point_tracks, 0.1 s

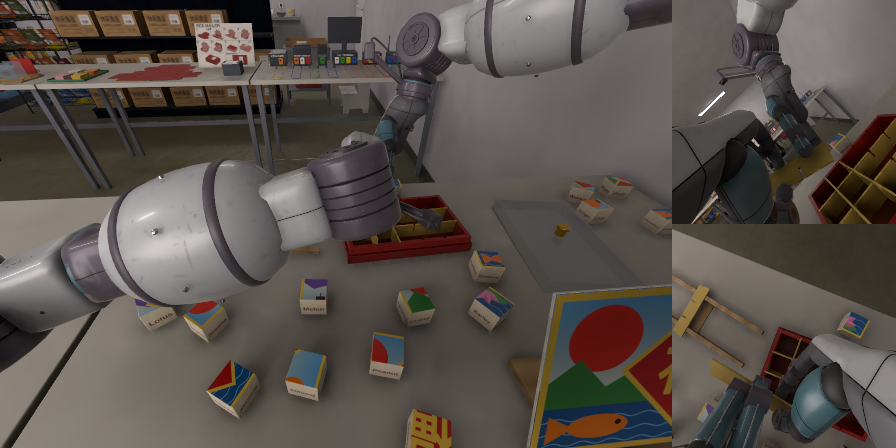R 86 -75 540, -17 94 -28, -12 26 96, 10, tips 21 41 153, 30 72 154, 5 70 154. L 32 -71 535, -12 30 95, -17 93 -32, 13, tips 25 -34 133, 26 -80 136, 9 -55 85. Base. Camera 429, 0 -77 -63
0: (387.3, 130.9, 0.574)
1: (382.0, 180.8, 0.526)
2: (377.8, 187.0, 0.555)
3: (0.021, 0.041, 0.153)
4: (0.030, 0.072, 0.154)
5: (0.005, 0.070, 0.154)
10: (366.4, 151.4, 0.421)
11: (350.7, 193.4, 0.529)
12: (353.3, 178.0, 0.540)
13: (0.025, -0.034, 0.133)
14: (0.026, -0.080, 0.136)
15: (0.009, -0.055, 0.085)
base: (0.000, 0.000, 0.000)

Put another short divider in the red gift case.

0: (387.4, 130.7, 0.574)
1: (381.6, 181.4, 0.529)
2: (378.4, 186.1, 0.551)
3: (0.022, 0.044, 0.154)
4: (0.030, 0.067, 0.154)
5: (0.005, 0.065, 0.154)
10: (366.4, 151.5, 0.421)
11: (351.2, 190.4, 0.532)
12: (352.8, 181.0, 0.538)
13: (0.024, -0.036, 0.132)
14: (0.026, -0.075, 0.134)
